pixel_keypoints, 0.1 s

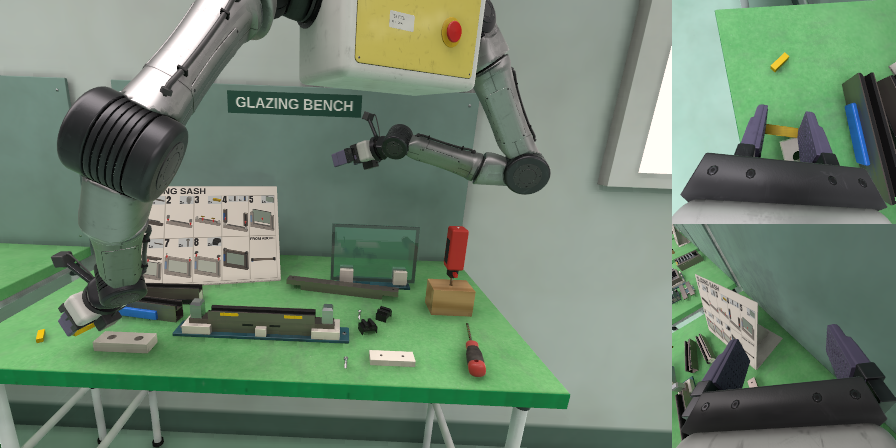R 33 -196 1060, -77 16 61, 59 -19 79, 94. L -505 189 699, -73 52 45, 39 -22 89, 39. Base. Camera 455, 4 -96 -26

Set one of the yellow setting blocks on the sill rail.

R544385500 L297593490289620502263635520 B500500500
